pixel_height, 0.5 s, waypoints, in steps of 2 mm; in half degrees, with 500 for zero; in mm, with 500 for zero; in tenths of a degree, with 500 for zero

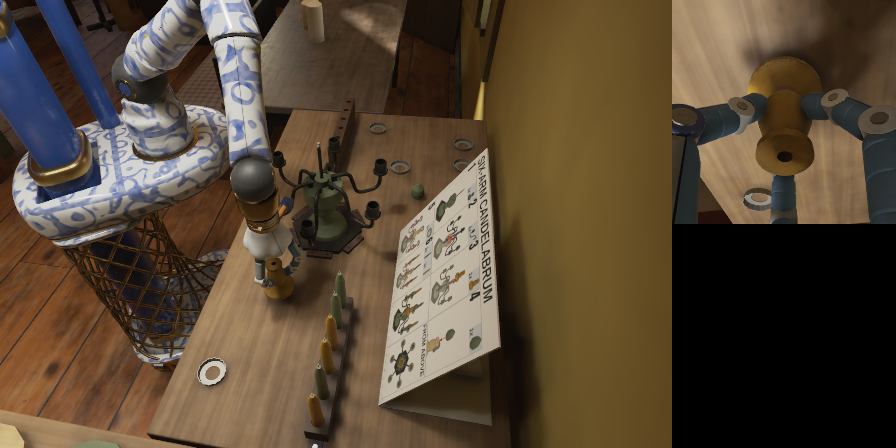R -162 720 552, -1 100 0, 63 1 -78, 27, tips 0 -21 145, 18 10 145, -20 11 145. Base. Camera 1551, -4 72 69, 100 5 0

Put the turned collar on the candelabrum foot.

R267214473500500500485t500508497i488494495m512494495 B500500500
